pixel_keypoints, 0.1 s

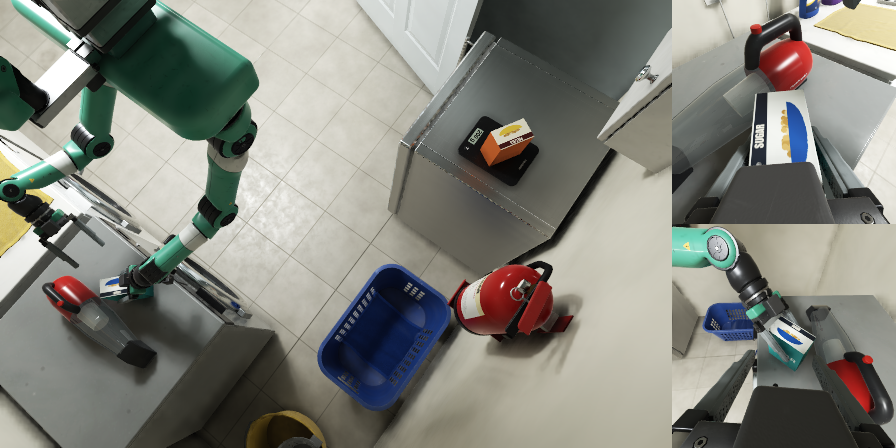R -706 83 1244, 55 69 47, -73 67 -14, 80. L -656 198 1338, -69 31 66, -17 -95 27, 67. Base. Camera 1377, -6 -26 -96

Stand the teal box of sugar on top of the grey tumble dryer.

R217498500 L302582497286570498287619496 B500500500
